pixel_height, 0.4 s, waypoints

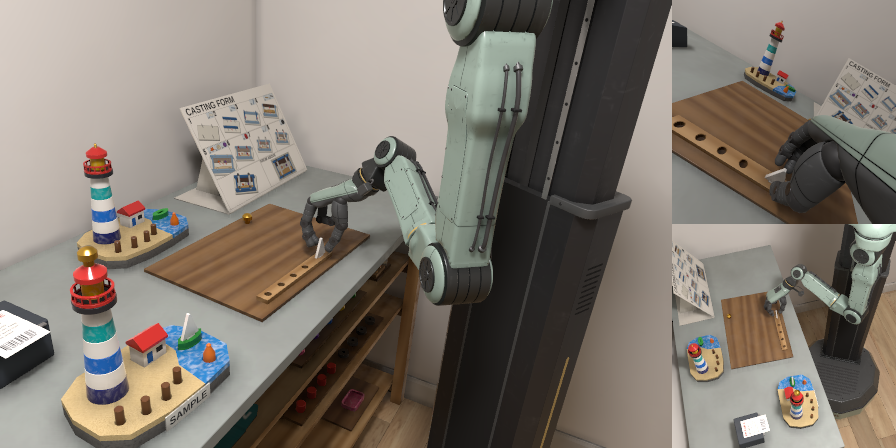R 2 579 1119, -12 99 -10, -87 -5 50, 23, tips 20 35 149, 31 78 150, 8 77 150, -13 49 80. Base. Camera 634, 3 43 90, 100 -6 0

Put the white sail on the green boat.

R320245043500499500487t500506500i500492500m500492500r500499500 B500500500
